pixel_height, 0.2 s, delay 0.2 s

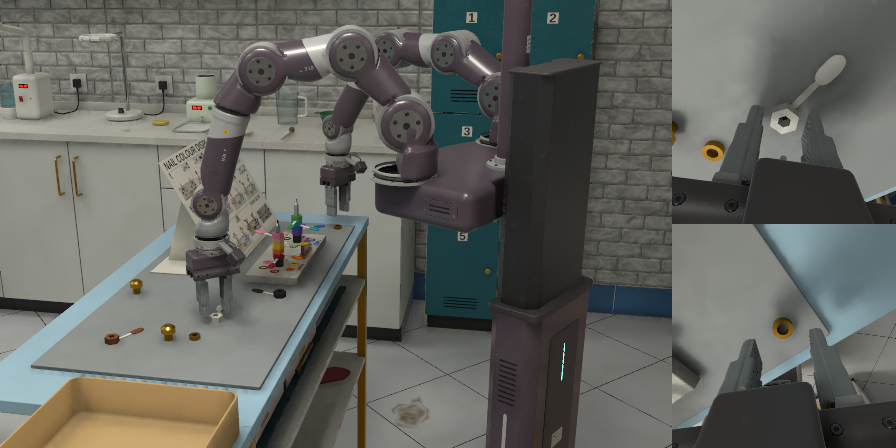R 0 636 2091, -1 100 1, 61 0 79, 44. L -247 662 1505, -1 100 0, 87 1 49, 36. Base. Camera 698, 0 31 95, 100 1 0

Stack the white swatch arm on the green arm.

L214313022500500501500 B500500500
